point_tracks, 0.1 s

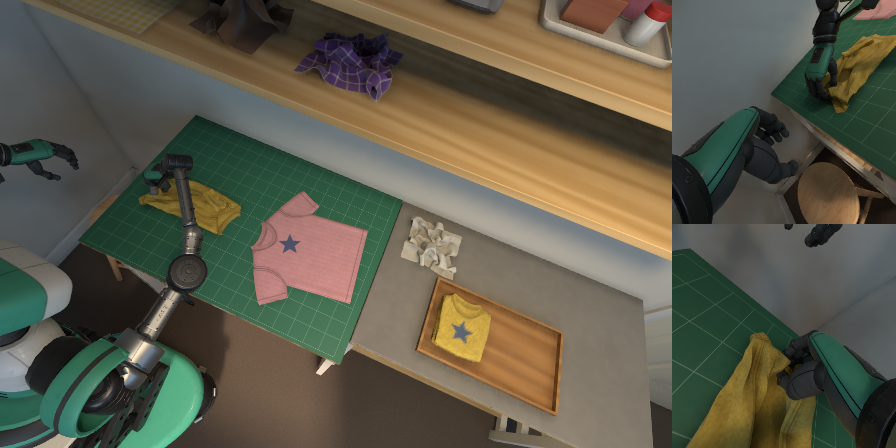R -589 -117 1124, -16 47 87, -92 -39 4, 6, tips 17 45 118, 21 65 123, 4 67 123, -13 68 122, -28 70 109. L -803 -157 978, 1 37 93, -69 68 -26, 39, tips 15 -20 124, 21 -74 125, 4 -74 126, -12 -75 122, -28 -77 109. Base. Camera 1007, 12 -48 -87
0: (150.3, 167.1, 1.020)
1: (165.3, 190.2, 1.124)
2: (158.4, 187.3, 1.125)
3: (0.017, 0.045, 0.118)
4: (0.021, 0.065, 0.123)
5: (0.004, 0.067, 0.123)
6: (-0.013, 0.068, 0.122)
7: (-0.028, 0.070, 0.109)
10: (28.3, 146.1, 0.867)
11: (54.5, 176.3, 0.970)
12: (72.6, 163.6, 0.986)
13: (0.015, -0.020, 0.124)
14: (0.021, -0.074, 0.125)
15: (0.004, -0.074, 0.126)
16: (-0.012, -0.075, 0.122)
17: (-0.028, -0.077, 0.109)
base: (0.000, 0.000, 0.000)

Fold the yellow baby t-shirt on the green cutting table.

0: (151.9, 168.1, 1.024)
1: (166.2, 190.8, 1.128)
2: (161.0, 188.6, 1.129)
3: (0.017, 0.052, 0.116)
4: (0.020, 0.056, 0.121)
5: (0.004, 0.063, 0.123)
6: (-0.013, 0.066, 0.122)
7: (-0.028, 0.067, 0.109)
10: (28.5, 146.0, 0.867)
11: (54.6, 176.2, 0.970)
12: (72.8, 163.5, 0.986)
15: (0.004, -0.074, 0.125)
